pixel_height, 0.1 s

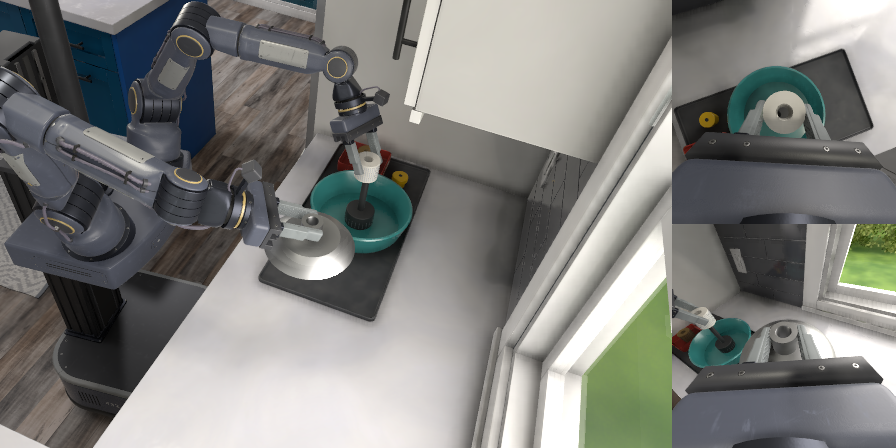R 28 660 649, 91 37 19, 20 1 -98, 37. L 151 755 945, 37 85 -37, -70 0 -71, 52. Base. Camera 955, 7 71 70, 99 -10 0

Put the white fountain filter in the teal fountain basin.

R310223296500500500490 L369161197500501500496 B500500500
